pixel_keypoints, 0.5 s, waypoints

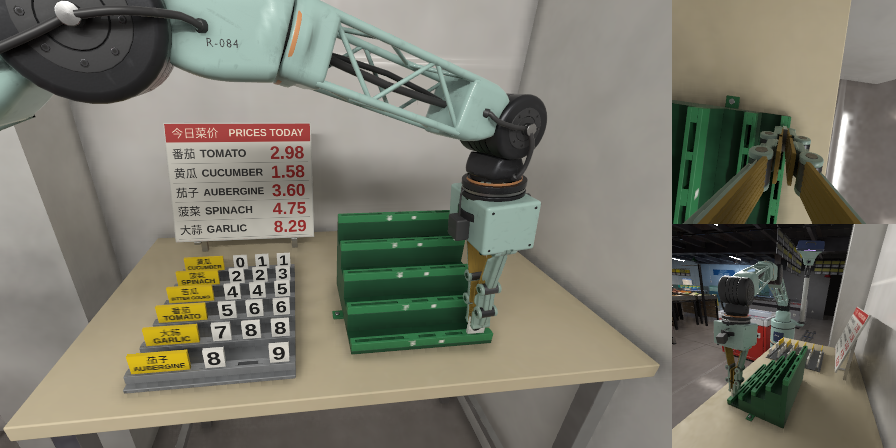R 262 166 607, 9 90 42, 12 41 -90, 5. Base. Camera 456, 1 -91 -41

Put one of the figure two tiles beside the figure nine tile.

R646550500635622513646645487 B499500500
